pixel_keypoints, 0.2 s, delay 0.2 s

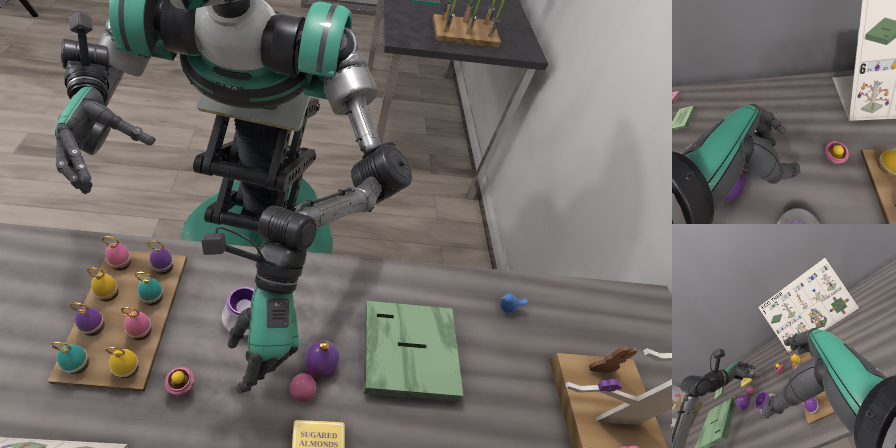R -340 -103 692, 75 66 -3, -56 60 -58, 96, tips 15 -12 123, 21 106 124, 4 106 125, -13 107 122, -28 104 102. L -146 208 666, -51 64 58, -31 -76 57, 36, tips 15 -12 125, 15 -82 126, 6 -44 74, -10 -40 66, -21 -39 59. Camera 750, 9 -63 -77

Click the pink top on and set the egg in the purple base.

R226324500 L464645501428677512440739504t500508500i500492500m500500500r500500500l499499500
